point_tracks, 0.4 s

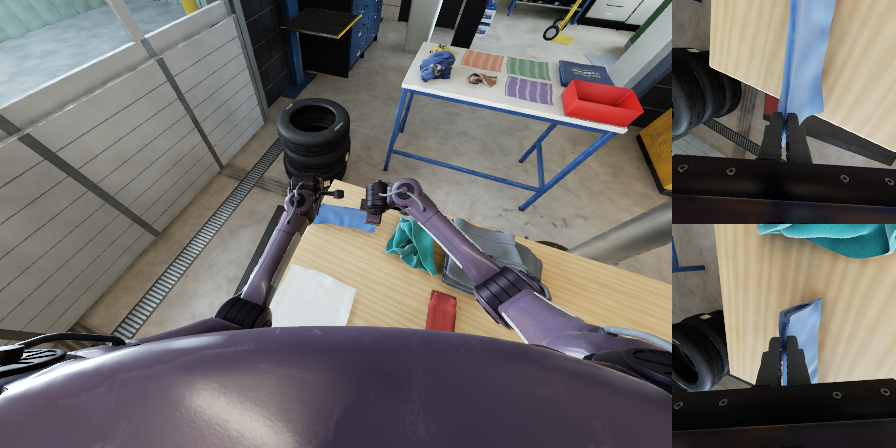R 129 -41 799, 8 13 99, -18 98 -12, 5. L -64 -75 816, 9 13 99, -18 98 -12, 4. Base. Head 0 58. Camera 1580, 0 -53 -85
0: (374.6, 204.0, 0.680)
1: (372.2, 207.9, 0.800)
2: (371.0, 215.0, 0.797)
10: (310.7, 193.4, 0.698)
11: (316.4, 205.4, 0.815)
12: (317.7, 198.9, 0.818)
base: (0.000, 0.000, 0.000)
head: (0.001, 1.011)

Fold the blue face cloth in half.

0: (373.2, 211.6, 0.678)
1: (371.3, 211.8, 0.798)
2: (370.1, 219.3, 0.796)
10: (309.4, 200.8, 0.697)
11: (315.7, 209.2, 0.816)
12: (316.7, 203.7, 0.817)
